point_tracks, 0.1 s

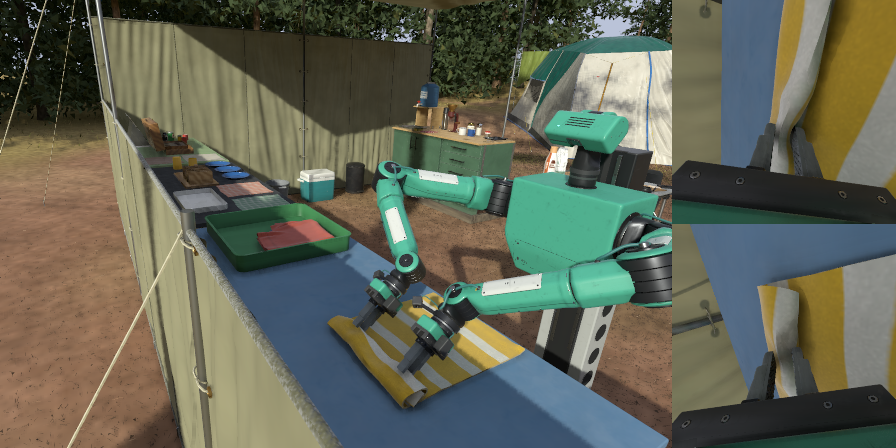R 66 271 1096, -67 72 -16, 53 62 57, 20. L 161 333 936, -68 72 -16, 53 63 57, 22. Base. Camera 670, 3 -94 -34
0: (388.8, 290.4, 1.115)
1: (355.8, 320.3, 1.084)
2: (363.4, 327.5, 1.107)
10: (438.6, 328.6, 0.955)
11: (409.3, 372.4, 0.948)
12: (401.4, 364.6, 0.924)
base: (0.000, 0.000, 0.000)

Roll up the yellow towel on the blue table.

0: (393.0, 285.5, 1.117)
1: (360.2, 315.2, 1.086)
2: (367.6, 322.5, 1.109)
10: (443.6, 323.0, 0.959)
11: (414.4, 366.6, 0.951)
12: (406.7, 358.7, 0.927)
